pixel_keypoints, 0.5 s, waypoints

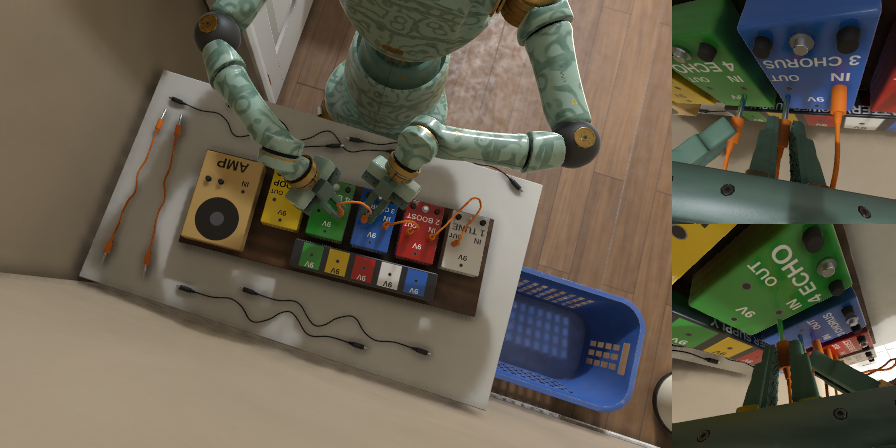R 2 -31 1049, 51 50 70, 60 -79 13, 12. L 70 -21 1052, -46 68 57, 77 62 -11, 12. Base. Camera 1944, 0 -17 -98

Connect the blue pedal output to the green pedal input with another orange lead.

R470432514497484513502473512 L560425513535489513527480512 B500500500
